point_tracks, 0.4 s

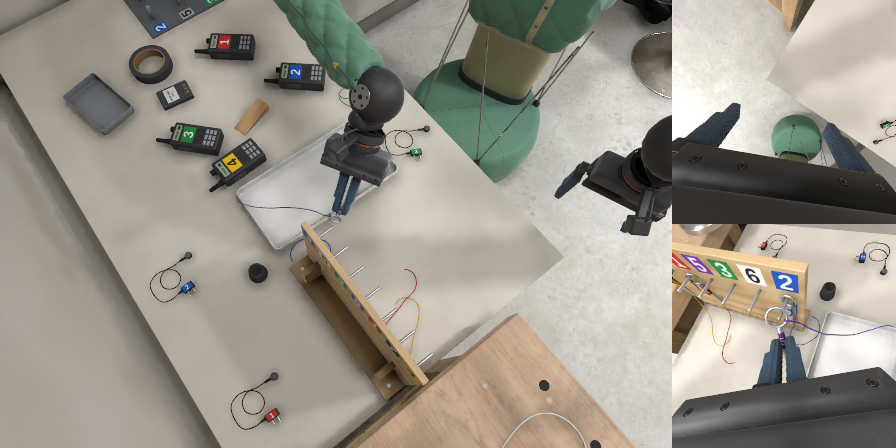R 10 -33 815, -26 82 51, -92 -38 14, 7. L 446 -28 767, 1 34 94, -85 -50 18, 110. Camera 916, 0 -34 -94
0: (359.6, 145.5, 0.754)
1: (347.4, 207.7, 0.813)
2: (334.0, 202.3, 0.817)
10: (637.8, 176.7, 0.653)
11: (558.1, 188.7, 0.778)
12: (630.1, 225.6, 0.755)

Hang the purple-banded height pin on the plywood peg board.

0: (414.9, 189.3, 0.756)
1: (382.2, 245.6, 0.804)
2: (373.5, 238.9, 0.808)
10: (637.9, 176.6, 0.653)
11: (558.1, 188.7, 0.778)
12: (630.2, 225.5, 0.755)
